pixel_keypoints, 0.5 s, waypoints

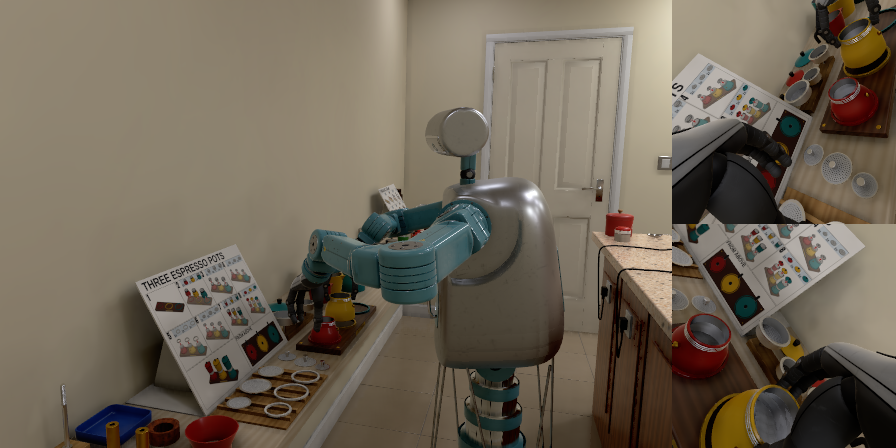R 12 206 1570, 0 99 16, -100 1 -6, 57, tips 15 11 124, 24 83 126, 6 83 125. L -67 225 1260, 0 99 15, 61 12 -79, 62, tips 15 -9 124, 24 -85 125, 6 -85 125. Base. Camera 551, 0 -99 -16

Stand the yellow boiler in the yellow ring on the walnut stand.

R502550501514612500492611501t500513499i500494500m500494499 L470568500481651498460636502t500500500i500499500m500500500
